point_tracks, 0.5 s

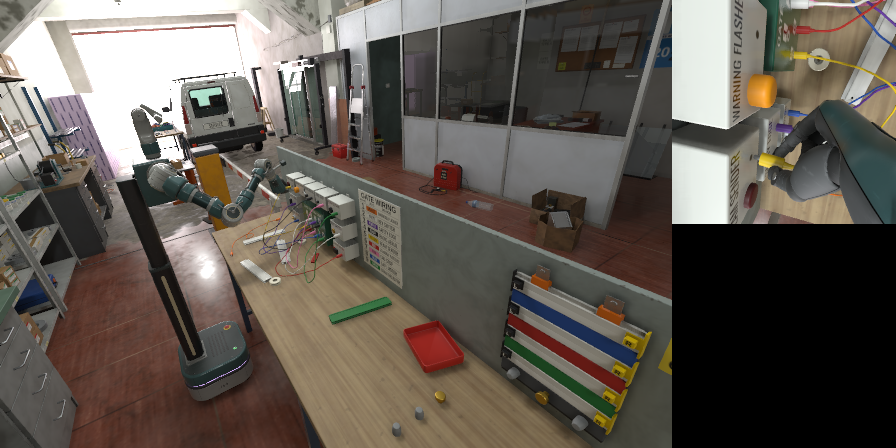R -282 -208 1874, 26 0 97, 31 95 -9, 3, tips 16 34 124, 16 59 126, 7 44 65, -10 42 58, -22 41 52. Base. Camera 1763, -11 -89 -44
0: (276.9, 184.2, 1.758)
1: (285.3, 184.9, 1.875)
2: (286.4, 188.6, 1.873)
3: (0.016, 0.034, 0.124)
4: (0.016, 0.059, 0.126)
5: (0.007, 0.044, 0.065)
6: (-0.010, 0.042, 0.058)
7: (-0.022, 0.041, 0.052)
base: (0.000, 0.000, 0.000)

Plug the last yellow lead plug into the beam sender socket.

0: (277.8, 183.8, 1.760)
1: (286.2, 184.7, 1.877)
2: (287.2, 188.0, 1.875)
3: (0.016, 0.040, 0.123)
4: (0.017, 0.052, 0.124)
5: (0.007, 0.044, 0.064)
